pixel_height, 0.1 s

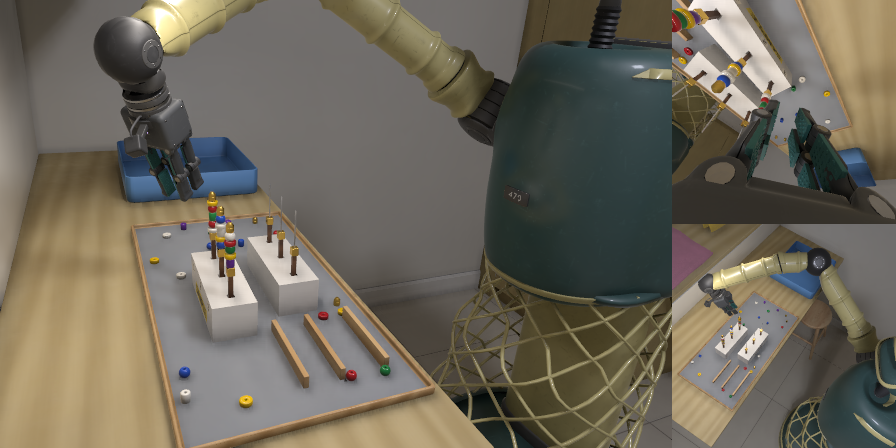R -238 287 846, 16 91 38, -90 -3 44, 24. Camera 499, 2 38 93, 100 -6 0

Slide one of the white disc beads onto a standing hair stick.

R164200173493515501500
